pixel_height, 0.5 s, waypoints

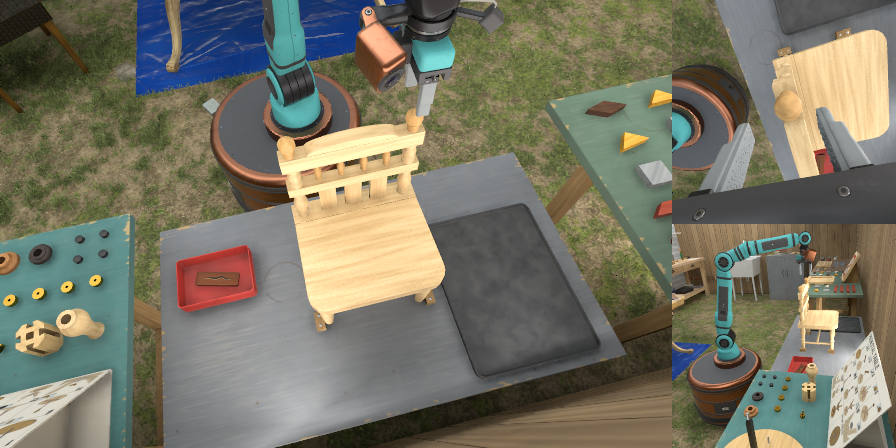R 107 484 493, 0 100 0, 18 -1 -98, 59. Base. Camera 970, -5 88 46, 100 6 0

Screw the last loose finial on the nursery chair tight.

R405024556501499500523 B500500500
